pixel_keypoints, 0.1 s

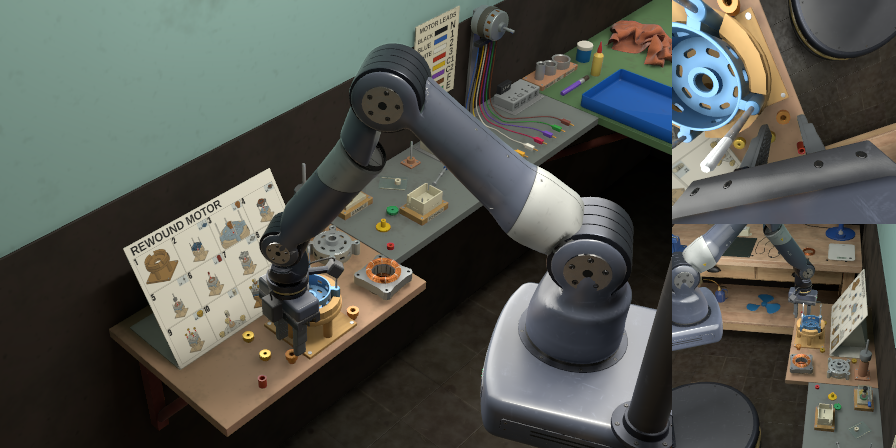R -78 201 1586, 0 79 61, 63 47 -62, 40. Base. Camera 1189, -1 -79 -62

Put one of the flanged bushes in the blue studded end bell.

R452597501444659501465687502 B500500500
